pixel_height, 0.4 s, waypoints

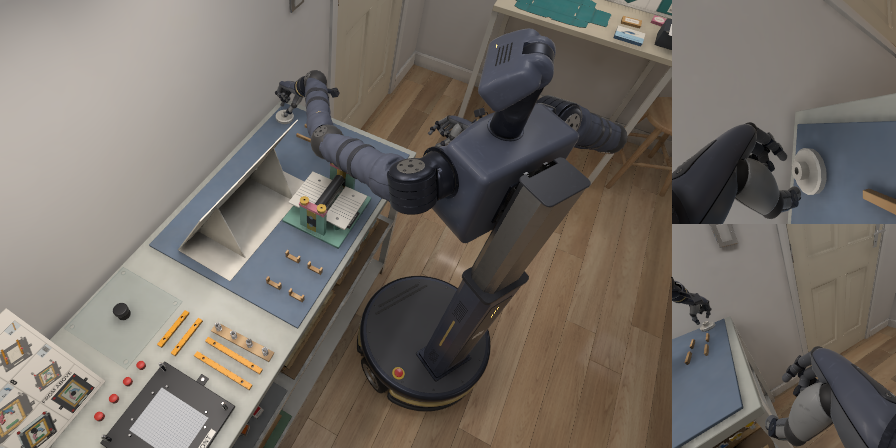R 383 1138 1167, -73 65 -21, -27 0 96, 32, tips 14 14 124, 15 79 125, 6 43 74, -10 40 66, -21 39 59. L -144 1135 1298, -48 87 -15, 30 0 -95, 24, tips 15 -20 124, 15 -74 125, 7 -44 74, -10 -41 66, -21 -39 60. Base. Camera 1194, 3 82 57, 100 -4 0

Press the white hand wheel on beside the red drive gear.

R434137056500500500501t500500500i500500500m500501499l500500501 L284111039500500500499t501500500i500500500m500500500r500500500l500500500 B500500500
